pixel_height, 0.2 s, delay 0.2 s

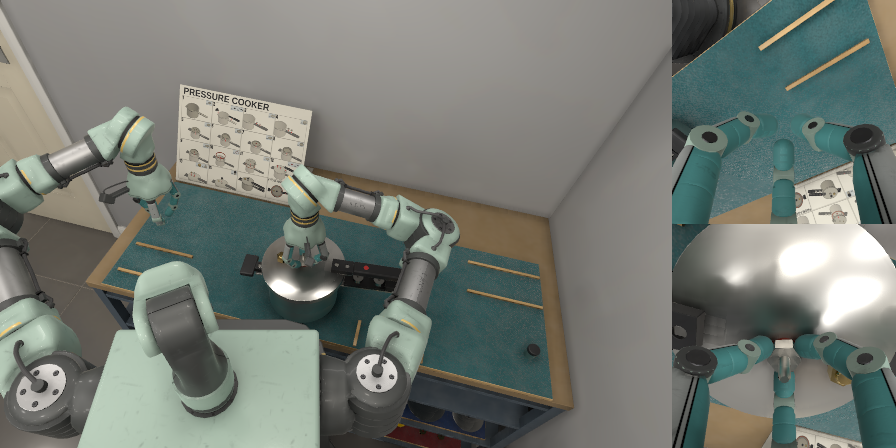R -20 809 571, 0 100 0, -93 0 36, 21, tips 0 -18 146, 17 9 147, -15 9 146. L -357 749 638, 0 100 0, -96 0 27, 13, tips 0 15 147, 12 -7 146, -13 -8 147. Base. Camera 976, 5 76 64, 100 -7 0

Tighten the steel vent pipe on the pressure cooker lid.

R303257168500500500509t500497500i504503500m496503500 L161214226500500500501t500500500i500500500m500500500 B500500500
